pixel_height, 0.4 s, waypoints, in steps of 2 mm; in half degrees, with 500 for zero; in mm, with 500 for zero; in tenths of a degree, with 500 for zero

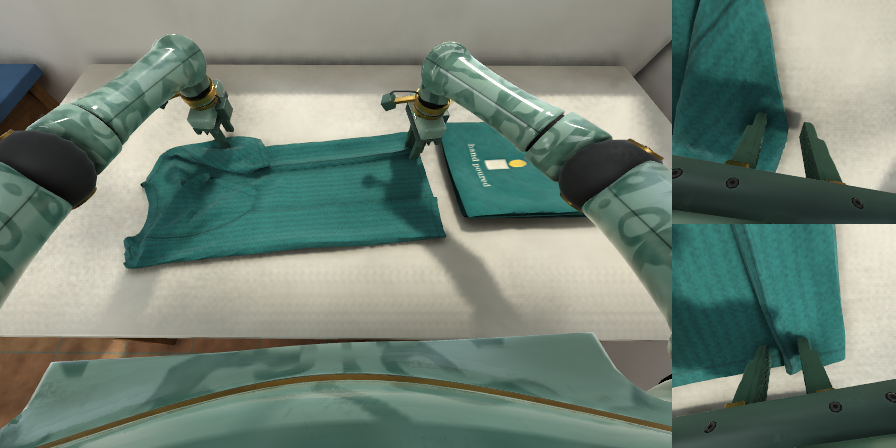R 188 491 467, -1 100 6, -14 -6 99, 30. L -276 489 510, 2 99 16, 9 -17 98, 37. Base. Camera 1310, 0 89 47, 100 0 0

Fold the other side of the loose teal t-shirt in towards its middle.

R411147410502500500493 L226134410487500501491 B500499500
